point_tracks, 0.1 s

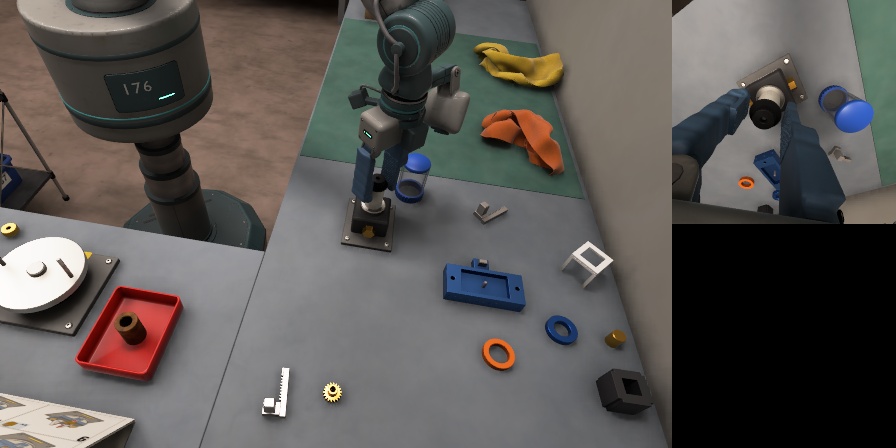R 84 -71 705, -6 64 76, 79 -44 43, 43. Camera 1390, 6 -64 -77
0: (397.3, 121.5, 0.613)
1: (370.9, 188.0, 0.691)
2: (398.4, 173.3, 0.718)

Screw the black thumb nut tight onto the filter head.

0: (390.9, 118.8, 0.616)
1: (373.7, 190.0, 0.689)
2: (384.7, 166.5, 0.727)
